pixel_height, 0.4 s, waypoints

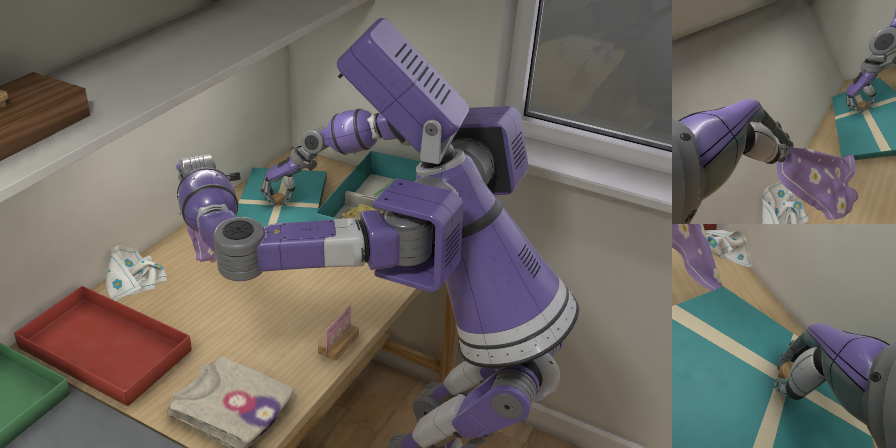R -165 1241 1984, -2 100 -3, -99 -2 10, 16, tips 16 34 123, 21 62 124, 5 68 124, -12 62 122. L -332 1017 1667, -11 94 32, 29 34 -89, 0, tips 14 -49 122, 23 -57 127, 4 -42 123, -13 -47 122. Base. Camera 1281, 0 55 83, 100 0 0

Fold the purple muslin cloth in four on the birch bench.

R279202034500500500485t502522492i499485495m501488495r500500500 L196187277500500500501t505474485i496525489m501505497 B500500500
